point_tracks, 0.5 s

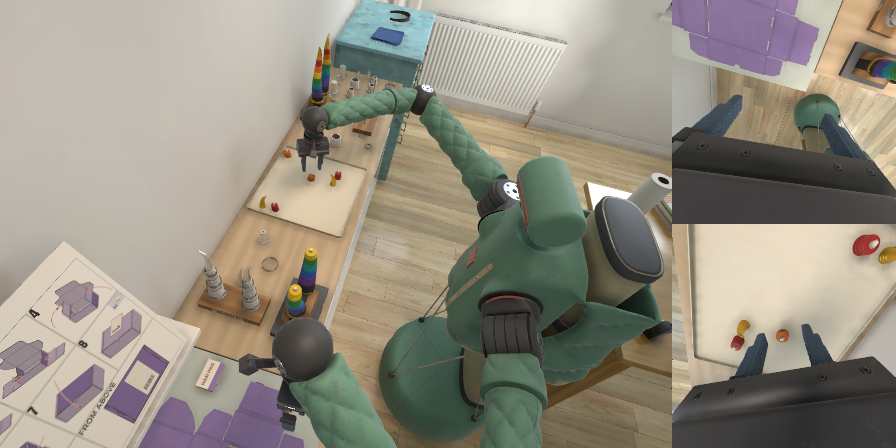R -91 -212 1436, -10 64 77, -96 14 -24, 49. L -68 311 715, -10 63 77, 23 -74 63, 110. Base. Camera 1102, 10 -63 -77
0: (312.4, 140.3, 1.344)
1: (319.6, 165.1, 1.444)
2: (301.7, 167.1, 1.427)
10: (300.2, 368.2, 0.623)
11: (307.9, 356.7, 0.756)
12: (287.6, 427.9, 0.674)
base: (0.000, 0.000, 0.000)

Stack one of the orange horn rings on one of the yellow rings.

0: (312.7, 143.2, 1.420)
1: (319.5, 166.3, 1.521)
2: (302.5, 168.3, 1.504)
10: (300.1, 368.2, 0.623)
11: (308.0, 356.7, 0.756)
12: (287.6, 427.9, 0.674)
